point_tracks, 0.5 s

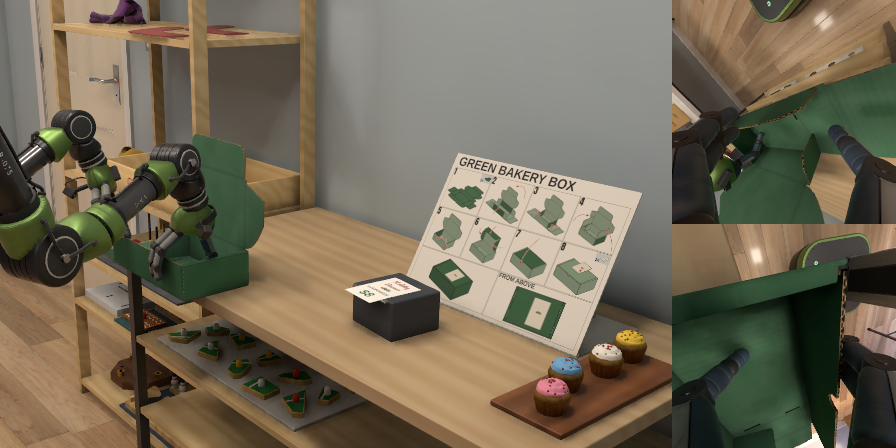R -317 100 1711, -29 94 19, -79 -12 -60, 78, tips 0 -48 145, 12 48 147, -12 48 147. L -472 7 1836, 38 90 -22, 7 21 98, 99, tips 0 59 146, 12 -58 147, -12 -57 147. Base. Camera 614, 1 -96 -28
0: (193.4, 216.6, 1.688)
1: (199.7, 274.6, 1.740)
2: (155.7, 270.3, 1.681)
3: (0.000, -0.048, 0.145)
4: (0.012, 0.048, 0.147)
5: (-0.012, 0.048, 0.147)
10: (99.3, 177.0, 1.862)
11: (125.6, 231.6, 1.894)
12: (107.7, 220.3, 1.777)
13: (0.000, 0.059, 0.146)
14: (0.012, -0.058, 0.147)
15: (-0.012, -0.057, 0.147)
base: (0.000, 0.000, 0.000)

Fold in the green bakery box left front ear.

0: (196.0, 224.7, 1.695)
1: (204.9, 284.0, 1.752)
2: (149.4, 275.6, 1.675)
3: (0.000, -0.076, 0.140)
10: (74.6, 188.0, 1.787)
11: (100.9, 244.9, 1.822)
12: (83.3, 234.5, 1.705)
